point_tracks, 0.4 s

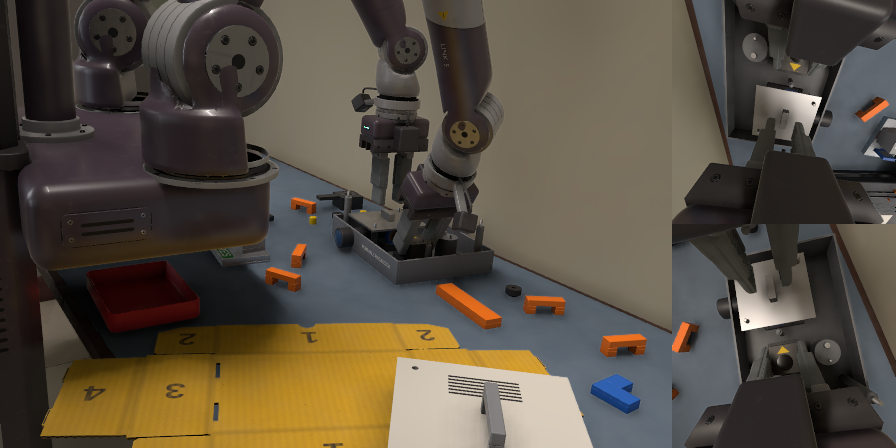R 117 25 981, -24 68 69, 91 -8 40, 36. L 83 -46 1043, -6 95 31, -91 7 -41, 26. Base. Camera 360, 6 -95 -31
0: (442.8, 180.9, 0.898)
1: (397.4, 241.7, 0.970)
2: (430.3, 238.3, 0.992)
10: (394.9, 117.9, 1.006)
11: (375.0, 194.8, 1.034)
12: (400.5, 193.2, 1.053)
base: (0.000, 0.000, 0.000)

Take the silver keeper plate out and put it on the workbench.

0: (439.6, 189.1, 0.905)
1: (397.9, 249.1, 0.977)
2: (424.8, 246.4, 0.996)
10: (395.4, 121.6, 1.007)
11: (375.9, 198.5, 1.035)
12: (401.3, 196.8, 1.053)
